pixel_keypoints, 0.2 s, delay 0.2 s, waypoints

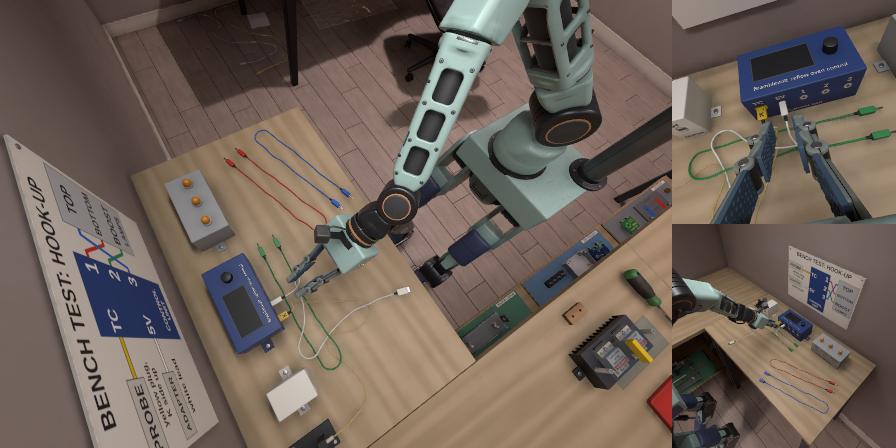R -76 124 636, -64 58 49, -52 -81 28, 24. Camera 744, 7 -37 -93

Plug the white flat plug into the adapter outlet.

R500532507477602500462575498
